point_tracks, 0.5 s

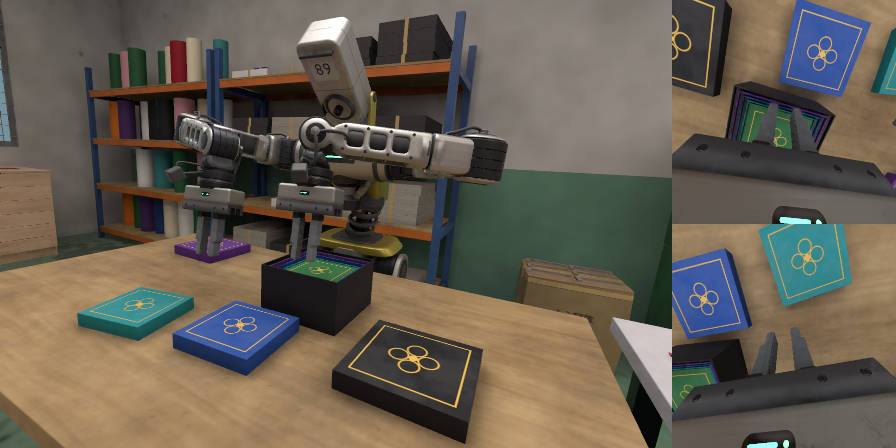R -253 50 655, -12 99 0, -92 -11 37, 20. L -58 53 592, -12 99 1, -91 -12 39, 20. Base. Camera 1097, 5 -98 -19
0: (214.3, 187.8, 0.656)
1: (214.9, 249.6, 0.648)
2: (198.9, 246.8, 0.663)
10: (310.9, 185.9, 0.591)
11: (293.1, 251.1, 0.600)
12: (312.6, 254.5, 0.585)
base: (0.000, 0.000, 0.000)

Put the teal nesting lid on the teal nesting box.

0: (147.3, 199.7, 0.635)
1: (144.7, 263.8, 0.621)
2: (128.4, 260.7, 0.633)
10: (239.3, 186.7, 0.575)
11: (218.8, 253.9, 0.574)
12: (238.3, 257.2, 0.562)
